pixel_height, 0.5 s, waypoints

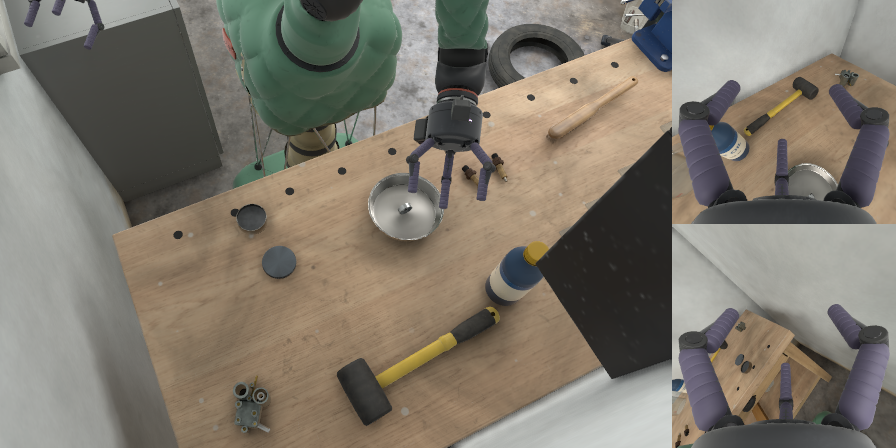R -477 722 717, -20 20 -96, -97 6 22, 102. L 184 722 383, -14 28 -95, -93 -38 3, 102. Camera 978, 2 90 43, 100 -2 0

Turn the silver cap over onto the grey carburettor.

R056029256 L433202189521509464455
